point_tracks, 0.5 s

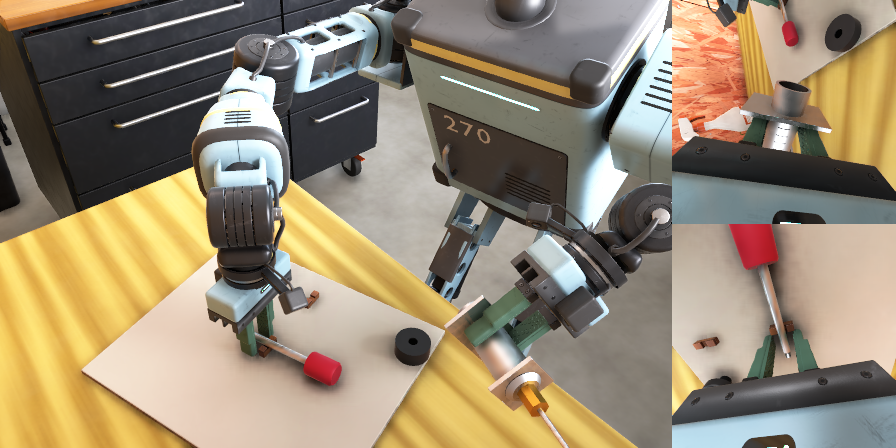R -107 153 804, 0 78 63, -53 53 -66, 26. L 165 129 644, -75 64 16, 60 56 58, 38. Base. Camera 648, -1 -77 -63
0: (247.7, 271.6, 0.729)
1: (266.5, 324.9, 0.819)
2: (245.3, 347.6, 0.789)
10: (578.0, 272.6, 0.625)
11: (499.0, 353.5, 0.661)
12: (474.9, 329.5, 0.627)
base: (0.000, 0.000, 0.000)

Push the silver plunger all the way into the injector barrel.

0: (247.5, 270.9, 0.728)
1: (260.5, 330.7, 0.810)
2: (251.2, 340.6, 0.797)
10: (578.3, 271.8, 0.625)
11: (497.3, 350.9, 0.658)
12: (477.3, 330.9, 0.630)
